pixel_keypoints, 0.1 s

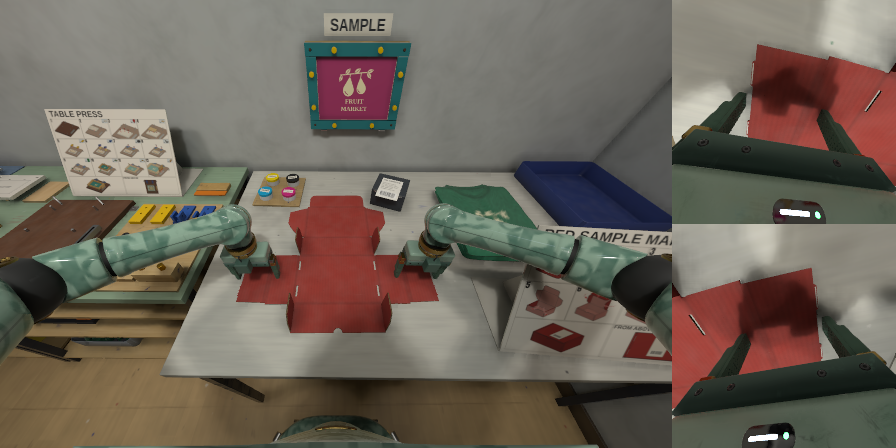R 229 140 638, -4 69 73, 100 3 2, 101. L -222 143 637, 3 68 73, 100 -3 -1, 100. Base. Head 0 47. Camera 1375, 0 -69 -73

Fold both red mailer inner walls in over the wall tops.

R587534503554571501592573503 L412536507444573505407575506 B500500500
